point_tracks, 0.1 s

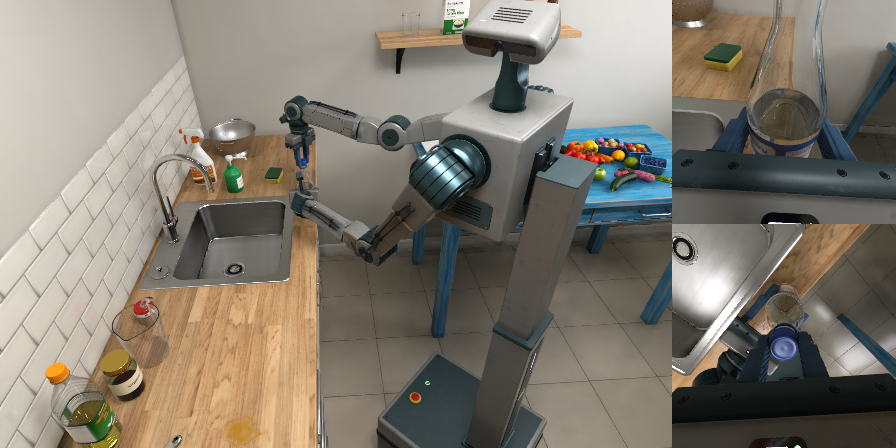R -126 -236 1630, 5 80 59, 65 -48 59, 30. L -120 -131 1719, -1 -28 96, 100 -5 -1, 65. Camera 1008, -5 -80 -59
0: (298.4, 130.7, 1.558)
1: (296.9, 162.9, 1.615)
2: (306.2, 157.7, 1.645)
10: (302.9, 196.7, 1.604)
11: (315.6, 189.4, 1.719)
12: (294.1, 190.6, 1.720)

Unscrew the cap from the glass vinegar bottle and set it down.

0: (298.4, 129.3, 1.554)
1: (299.7, 160.1, 1.619)
2: (303.4, 158.0, 1.631)
10: (302.9, 196.5, 1.603)
11: (314.4, 189.3, 1.718)
12: (295.4, 190.2, 1.719)
